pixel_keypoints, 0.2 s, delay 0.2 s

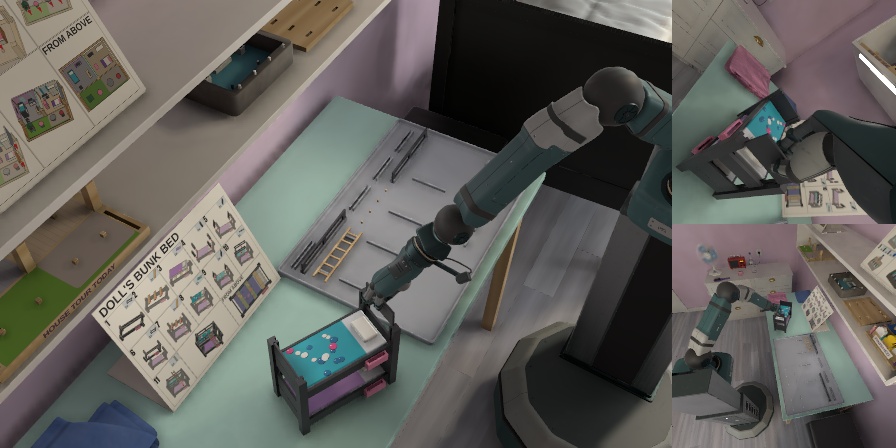R 90 156 1553, -21 51 84, -85 33 -41, 0, tips 16 39 124, 25 53 125, 6 54 125. Base. Camera 1508, -1 -66 -75

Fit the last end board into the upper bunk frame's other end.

R558587515547622514539627514t503519492i497491497m499492496 B500500500
